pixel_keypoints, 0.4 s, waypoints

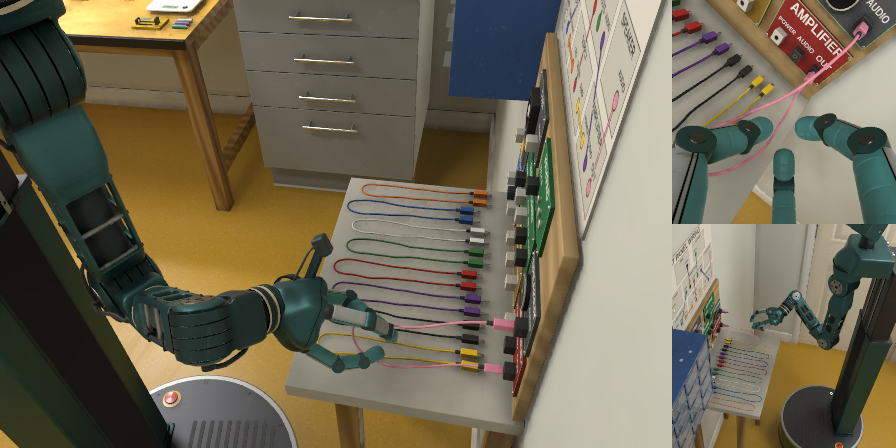R 57 149 755, 90 33 30, 4 62 -79, 23, tips 0 -19 152, 17 10 152, -17 10 152. Camera 746, -6 -72 -69

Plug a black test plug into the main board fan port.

R444544586519582574522605577t500502500i497499500m502499499
